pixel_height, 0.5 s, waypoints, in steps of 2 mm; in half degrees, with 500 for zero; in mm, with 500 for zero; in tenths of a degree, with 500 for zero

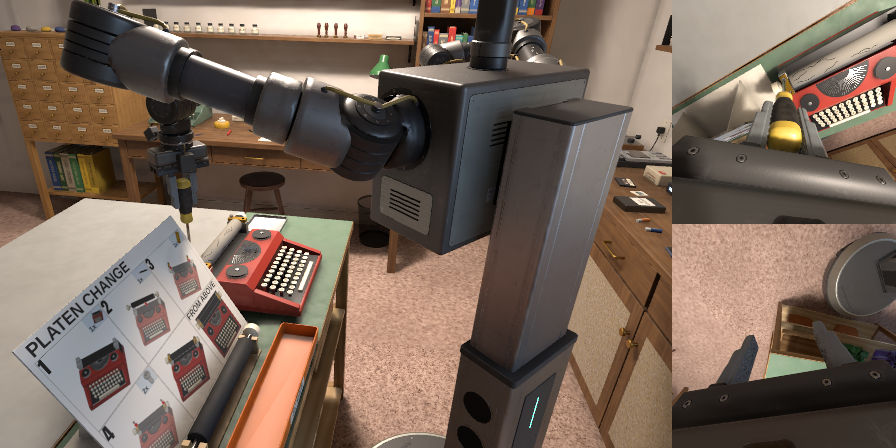R 281 428 1374, 0 100 0, 29 0 -96, 70. L -322 395 918, -1 100 1, 76 0 65, 29. Base. Camera 1472, 1 44 90, 100 -2 0

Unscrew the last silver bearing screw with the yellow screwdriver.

R422156522 L183196542499546499471 B500500500
